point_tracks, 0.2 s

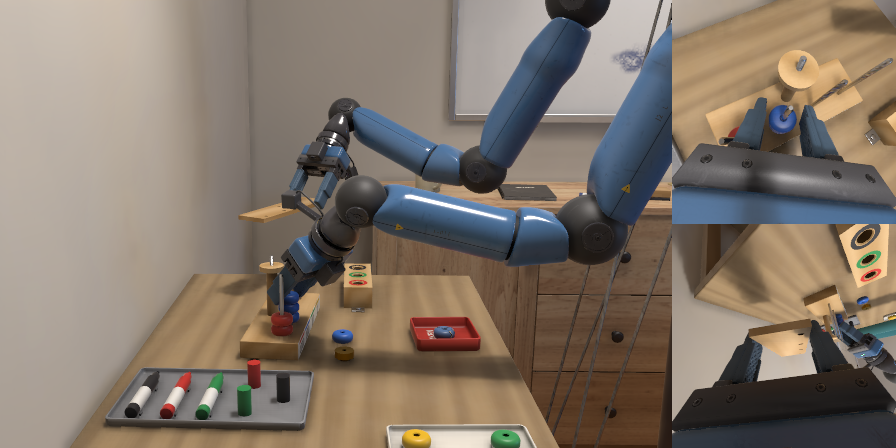R -61 -50 1510, -37 83 -42, 85 12 -51, 58. L -77 106 1191, -50 62 60, 66 -17 73, 42. Base. Camera 1213, 0 -97 -22
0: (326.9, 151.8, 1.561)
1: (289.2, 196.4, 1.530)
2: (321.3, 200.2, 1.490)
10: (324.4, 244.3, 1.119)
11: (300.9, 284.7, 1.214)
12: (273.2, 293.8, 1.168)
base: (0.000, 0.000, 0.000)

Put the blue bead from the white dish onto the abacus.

0: (327.0, 151.8, 1.561)
1: (291.6, 196.6, 1.527)
2: (318.8, 199.8, 1.493)
10: (324.5, 244.1, 1.119)
11: (302.0, 284.3, 1.216)
12: (272.1, 294.0, 1.167)
